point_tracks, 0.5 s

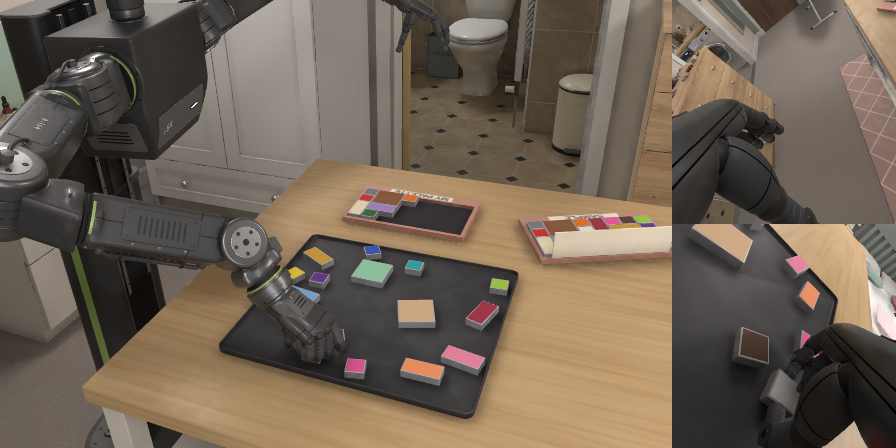R -31 190 947, 4 86 50, 92 17 -36, 14, tips 14 20 90, 15 57 91, 5 37 61, -8 34 54, -18 33 49. L 189 -389 1449, 5 86 51, -100 3 5, 81, tips 13 10 103, 18 -89 104, 3 -90 105, -11 -90 102, -24 -88 86. Base. Camera 1496, -5 -86 -50
0: (308.2, 287.3, 0.887)
1: (302.7, 352.5, 0.953)
2: (324.0, 358.2, 0.941)
3: (0.014, 0.020, 0.090)
4: (0.015, 0.057, 0.091)
5: (0.005, 0.037, 0.061)
6: (-0.008, 0.034, 0.054)
7: (-0.018, 0.033, 0.049)
10: (422.0, -10.5, 1.388)
11: (398.0, 47.1, 1.451)
12: (443.9, 45.3, 1.447)
13: (0.013, 0.010, 0.103)
14: (0.018, -0.089, 0.104)
15: (0.003, -0.090, 0.105)
16: (-0.011, -0.090, 0.102)
17: (-0.024, -0.088, 0.086)
base: (0.000, 0.000, 0.000)

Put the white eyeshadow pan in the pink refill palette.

0: (308.6, 270.8, 0.880)
1: (307.5, 338.8, 0.944)
2: (320.2, 342.0, 0.936)
3: (0.015, 0.028, 0.088)
4: (0.016, 0.050, 0.089)
5: (0.005, 0.037, 0.055)
6: (-0.008, 0.034, 0.051)
7: (-0.017, 0.034, 0.046)
10: (421.9, -10.6, 1.388)
11: (397.9, 47.0, 1.451)
12: (443.8, 45.2, 1.447)
